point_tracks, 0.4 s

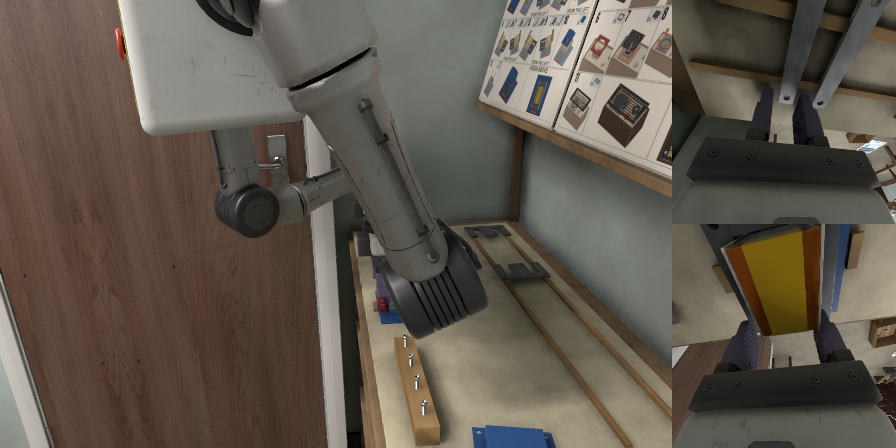R 91 105 948, 5 94 34, 2 34 -94, 63. L 93 31 1234, 5 94 34, 3 34 -94, 26. Base. Camera 489, -5 -94 -34
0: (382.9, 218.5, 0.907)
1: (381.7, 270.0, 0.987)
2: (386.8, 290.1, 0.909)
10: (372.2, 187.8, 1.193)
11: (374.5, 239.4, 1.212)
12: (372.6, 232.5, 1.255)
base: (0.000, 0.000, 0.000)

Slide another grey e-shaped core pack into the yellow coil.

0: (382.6, 218.5, 0.907)
1: (381.2, 268.2, 0.994)
2: (387.1, 292.0, 0.902)
10: (372.3, 187.8, 1.193)
11: (374.1, 237.4, 1.224)
12: (373.2, 234.4, 1.243)
